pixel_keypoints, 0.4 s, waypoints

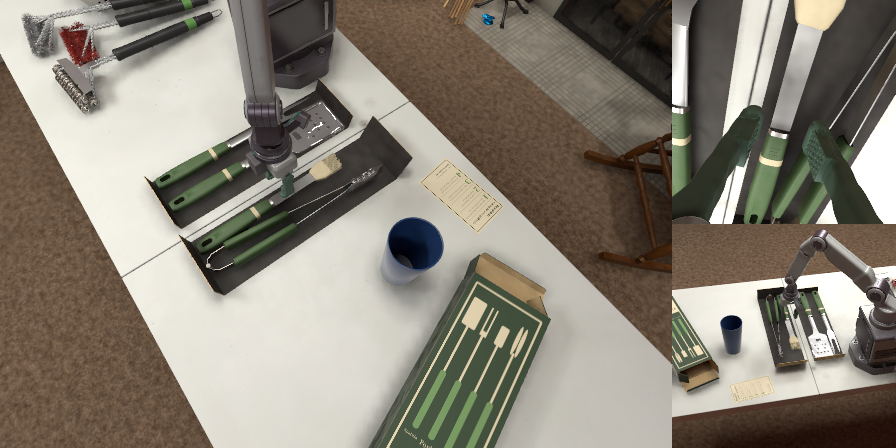R -114 -87 738, -4 37 93, 61 74 -27, 36. Camera 1465, 3 -38 -93

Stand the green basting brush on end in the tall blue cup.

R435405548434437540449465541
